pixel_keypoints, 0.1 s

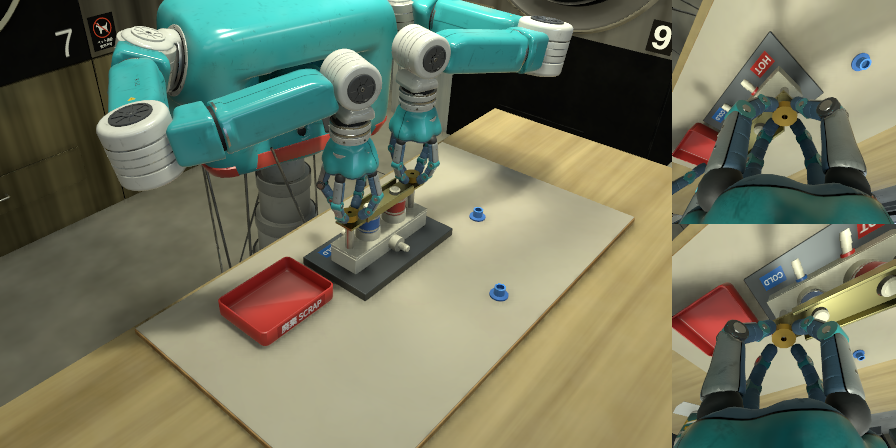R 22 -24 991, 1 81 58, 91 24 -35, 28, tips 0 -21 123, 21 0 123, 0 21 123, -21 0 123. L 130 -88 1088, 0 81 58, 68 -43 59, 23, tips 0 19 124, 18 0 125, 0 -18 124, -19 0 124. Base. Camera 1477, -1 -81 -58

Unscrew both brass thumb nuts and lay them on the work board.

R513370497502461507524484487t500496500i504500500m500504501r496500501 L579326500578417497570427503t500491496i488500494m500510495r513500494 B500500500
